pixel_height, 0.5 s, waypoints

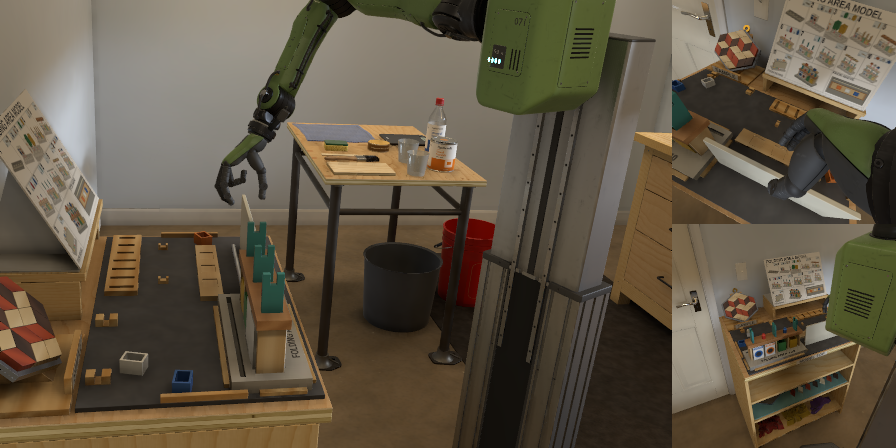R -158 513 1544, 24 94 -26, -95 17 -26, 54, tips 15 12 124, 24 81 125, 6 81 125, -10 40 66. Base. Camera 701, 3 34 94, 100 -8 0

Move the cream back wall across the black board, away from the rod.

R243222126500500500499t500500500i500500500m500500500r500500500 B500500500
